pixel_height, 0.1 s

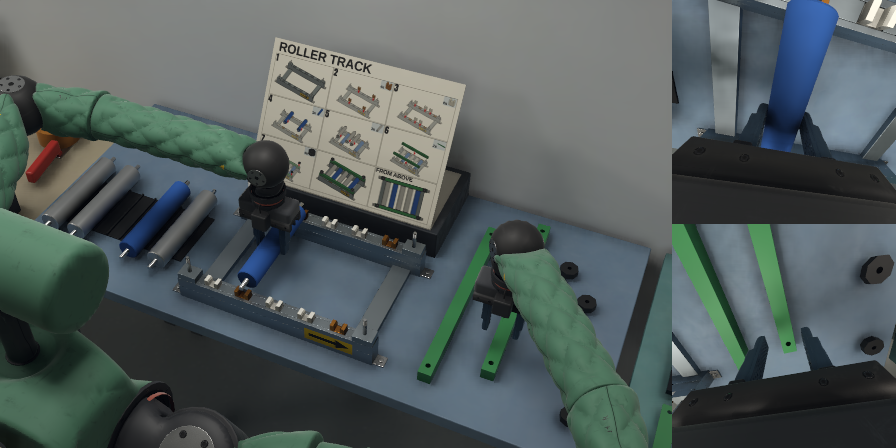R 286 1237 1010, 0 100 0, 92 0 -40, 46. L -140 1241 1232, 0 100 0, 90 0 -43, 43. Base. Camera 1322, -1 69 72, 100 1 0

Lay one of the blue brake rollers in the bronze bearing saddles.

R500326086 L271243080500500500490 B500500500
